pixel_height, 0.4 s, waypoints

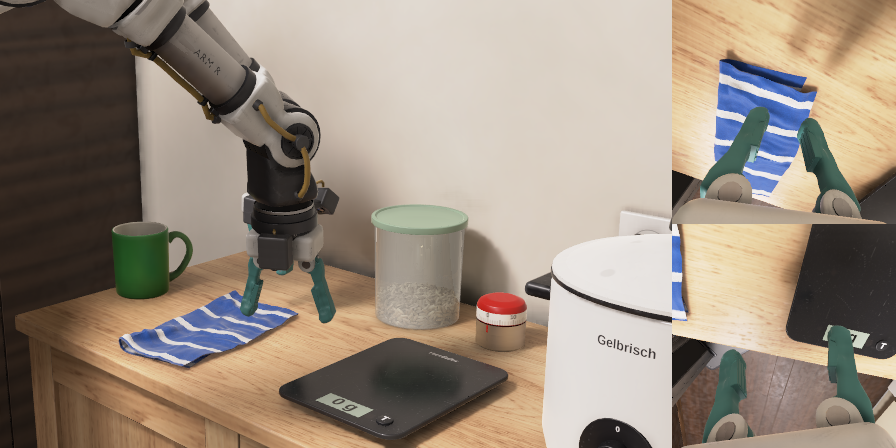R -50 364 1011, 2 100 9, 97 0 -24, 72. L -84 387 1260, -5 99 9, 84 9 -54, 26. Camera 468, 0 26 97, 100 -1 0

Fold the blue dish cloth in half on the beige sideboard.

R287306104 L286282051498493489500
